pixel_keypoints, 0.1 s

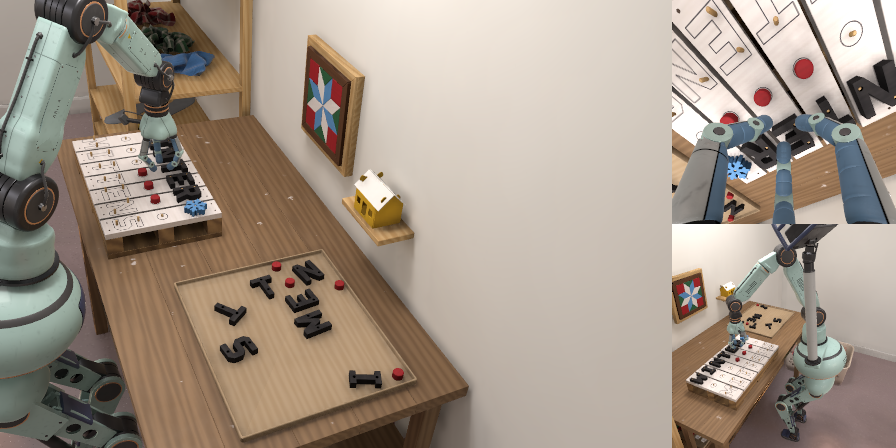R -461 -160 1759, -9 80 59, 62 -42 67, 31, tips 0 -23 146, 20 12 147, -21 12 146. Base. Camera 1077, 9 -81 -58

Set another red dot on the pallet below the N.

R340359486334425486352413488t500501500i500500500m501499500
